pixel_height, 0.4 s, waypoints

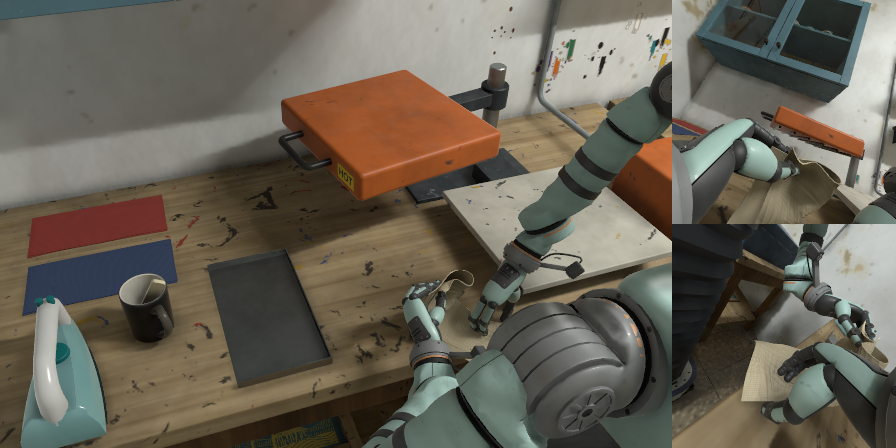R 269 819 769, -1 100 -1, -83 -2 -55, 38, tips 13 14 104, 18 64 105, 4 65 105. L 161 724 757, 49 10 86, 75 46 -48, 0, tips 13 -32 105, 18 -44 106, 3 -44 106. Camera 832, -1 61 79, 100 1 0

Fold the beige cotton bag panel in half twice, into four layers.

R492321015500500500499t500501500i500499500m500499500 L436288108t501488496i499508497m500504498
